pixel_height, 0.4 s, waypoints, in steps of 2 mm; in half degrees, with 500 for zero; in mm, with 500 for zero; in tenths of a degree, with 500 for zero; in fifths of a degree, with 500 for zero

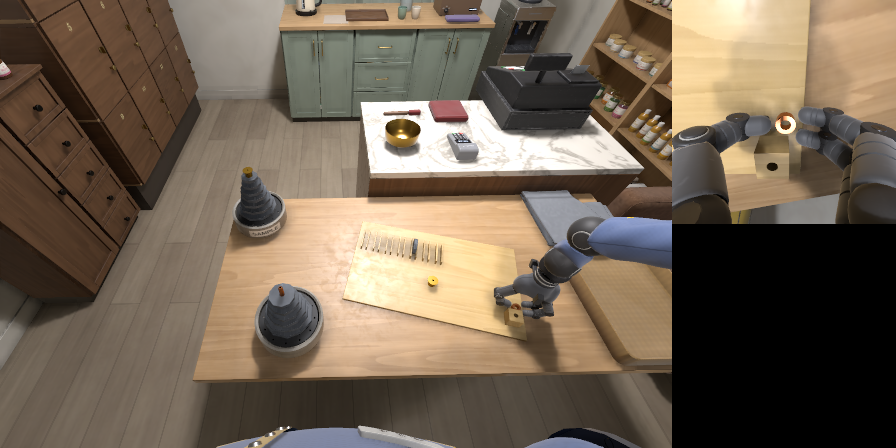R 557 911 417, 0 100 0, 95 0 -31, 30, tips 0 -27 159, 15 26 160, -15 26 160. Base. Head 0 50. Camera 1727, 0 77 64, 100 1 0

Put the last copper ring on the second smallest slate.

R513307405t500499500i500500500m500500500 B500500500
